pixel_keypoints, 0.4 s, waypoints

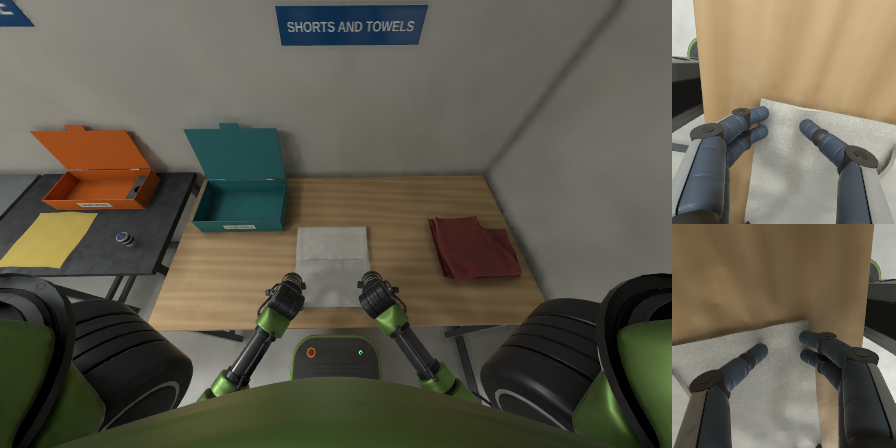R 114 261 814, 0 54 84, -8 84 -54, 34, tips 0 -26 145, 12 25 146, -12 25 146. L -138 266 813, 0 54 84, -12 -83 54, 33, tips 0 26 145, 12 -25 146, -12 -25 146. Base. Head 0 58. Camera 854, 0 -53 -85

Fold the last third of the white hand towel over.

R535590508530597503530615510t500501499i500499500m500500500 L456592508461595510461622503t500500500i500500500m500500500
